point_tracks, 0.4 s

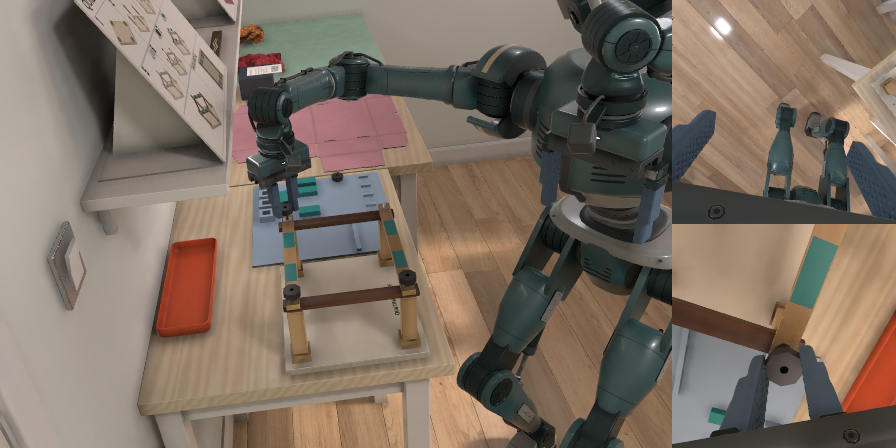R -97 -32 1285, 8 84 54, -79 39 -48, 27. L 302 -14 787, 8 83 55, -65 -37 66, 110. Base. Camera 840, -8 -83 -55
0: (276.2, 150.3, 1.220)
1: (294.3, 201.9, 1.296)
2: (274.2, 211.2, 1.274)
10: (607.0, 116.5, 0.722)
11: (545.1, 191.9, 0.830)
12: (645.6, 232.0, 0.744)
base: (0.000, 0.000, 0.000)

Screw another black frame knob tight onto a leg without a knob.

0: (277.2, 154.8, 1.226)
1: (289.5, 208.5, 1.296)
2: (281.0, 212.5, 1.286)
